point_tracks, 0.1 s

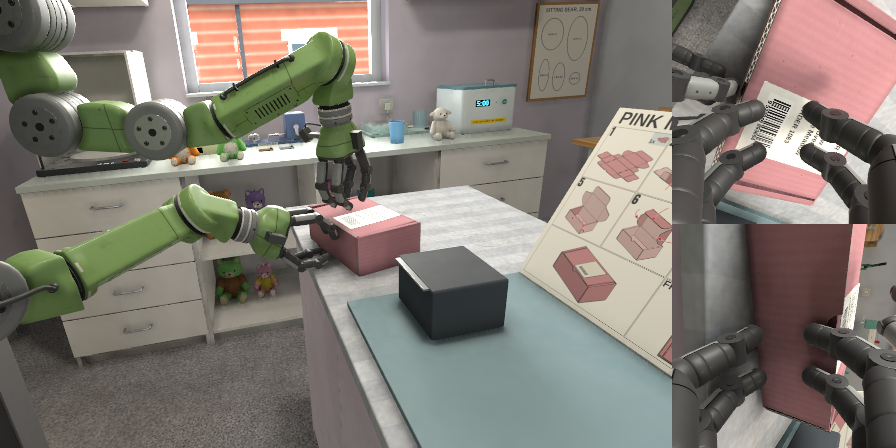R -24 37 804, 83 21 52, 33 -93 -14, 28, tips 18 -22 147, 18 22 147, -18 22 147, -18 -22 146. L 22 -52 816, 15 88 46, 61 -44 65, 26, tips 19 20 147, 18 -22 147, -18 -21 147, -18 21 147. Base. Camera 1208, -5 -93 -35
0: (265.7, 229.5, 0.742)
1: (318.7, 253.7, 0.808)
2: (326.8, 230.5, 0.801)
3: (0.018, -0.022, 0.147)
4: (0.018, 0.022, 0.147)
5: (-0.018, 0.022, 0.147)
6: (-0.018, -0.022, 0.146)
10: (337.7, 136.8, 0.761)
11: (353.4, 191.8, 0.831)
12: (339.3, 201.3, 0.801)
13: (0.019, 0.020, 0.147)
14: (0.018, -0.022, 0.147)
15: (-0.018, -0.021, 0.147)
16: (-0.018, 0.021, 0.147)
base: (0.000, 0.000, 0.000)

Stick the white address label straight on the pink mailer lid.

0: (263.4, 229.9, 0.740)
1: (316.5, 254.7, 0.806)
2: (325.1, 230.3, 0.799)
3: (0.018, -0.024, 0.147)
4: (0.018, 0.024, 0.147)
5: (-0.018, 0.025, 0.147)
6: (-0.018, -0.024, 0.147)
10: (336.8, 134.3, 0.762)
11: (353.1, 189.2, 0.833)
12: (338.1, 199.2, 0.801)
13: (0.019, 0.023, 0.147)
14: (0.018, -0.024, 0.147)
15: (-0.018, -0.023, 0.147)
16: (-0.018, 0.024, 0.147)
